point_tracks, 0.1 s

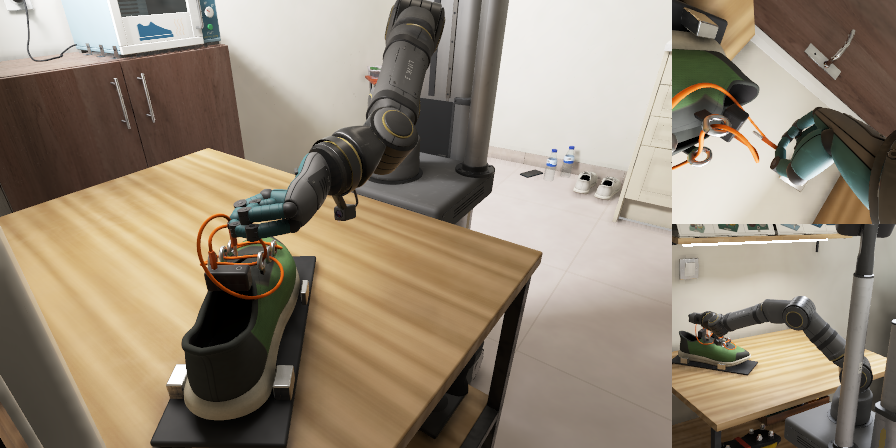R -108 -2 423, -97 23 -4, 13 41 -90, 0, tips 15 32 91, 16 43 92, 6 38 53. Base. Camera 1193, -4 -87 -48
0: (344.1, 193.6, 0.428)
1: (226.2, 217.0, 0.432)
2: (224.2, 225.4, 0.414)
3: (0.015, 0.032, 0.091)
4: (0.016, 0.043, 0.092)
5: (0.006, 0.038, 0.053)
base: (0.000, 0.000, 0.000)

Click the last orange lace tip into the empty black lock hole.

0: (344.4, 199.3, 0.429)
1: (226.7, 221.0, 0.434)
2: (224.6, 229.4, 0.416)
3: (0.016, 0.042, 0.086)
4: (0.018, 0.034, 0.086)
5: (0.006, 0.038, 0.052)
